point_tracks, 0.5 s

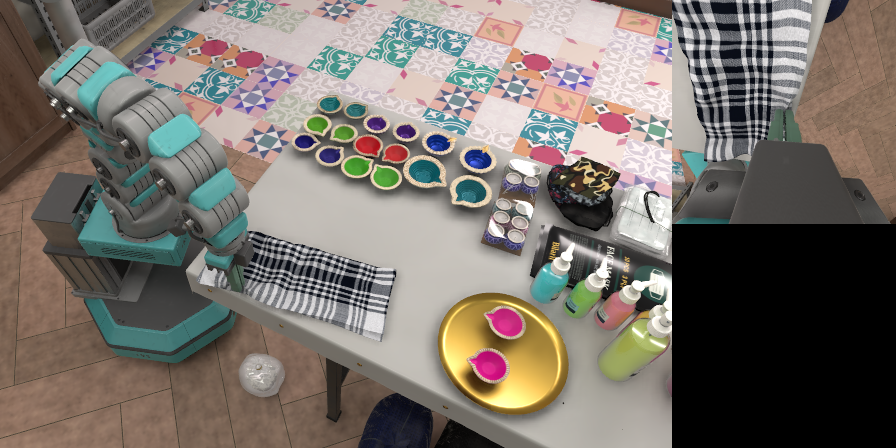R -181 109 965, 0 59 80, -33 76 -56, 2. Camera 856, 0 -59 -80
0: (226.0, 245.8, 0.868)
1: (239.3, 277.3, 0.971)
2: (234.2, 287.1, 0.958)

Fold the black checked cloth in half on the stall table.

0: (225.9, 239.7, 0.861)
1: (239.1, 272.6, 0.963)
2: (234.4, 281.5, 0.952)
